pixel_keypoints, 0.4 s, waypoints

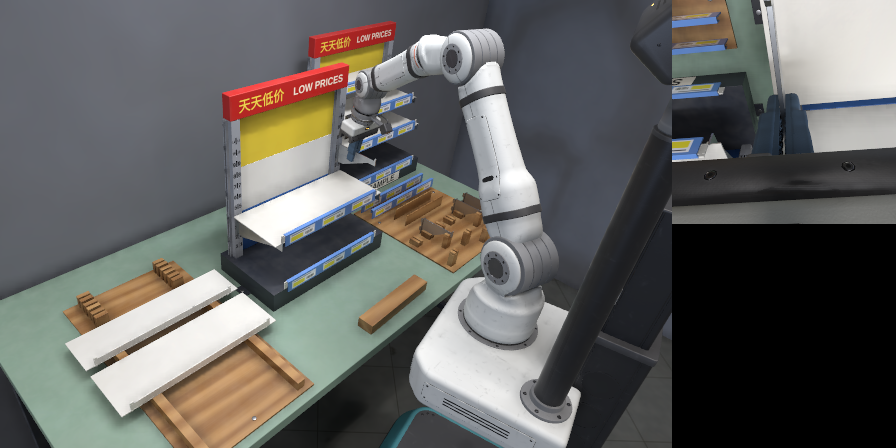R 46 -192 1481, -20 73 65, -69 36 -62, 2. Base. Camera 937, 8 -82 -57

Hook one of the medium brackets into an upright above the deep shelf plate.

R527347500519400498515402502 B500500500
